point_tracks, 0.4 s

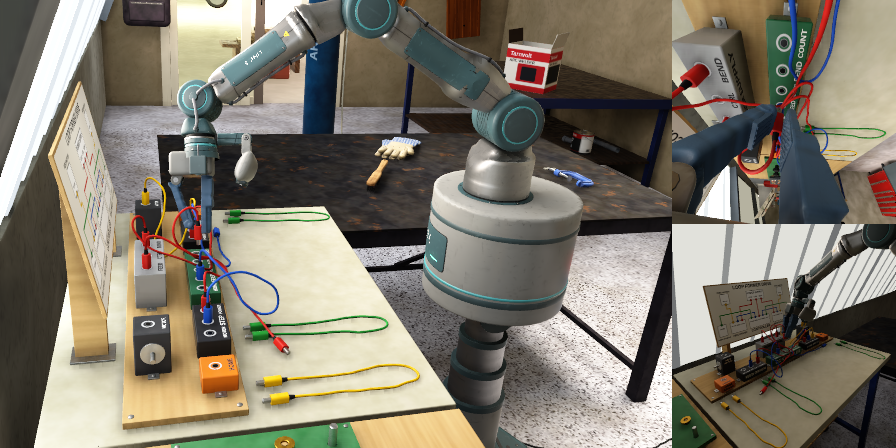R -262 7 1309, 2 100 -5, 100 -2 5, 11. Base. Camera 655, 7 -92 -38
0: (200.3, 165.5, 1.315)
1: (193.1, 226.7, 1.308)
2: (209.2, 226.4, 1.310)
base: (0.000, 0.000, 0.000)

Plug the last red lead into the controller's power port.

0: (187.7, 170.0, 1.317)
1: (190.1, 231.2, 1.313)
2: (200.4, 229.9, 1.319)
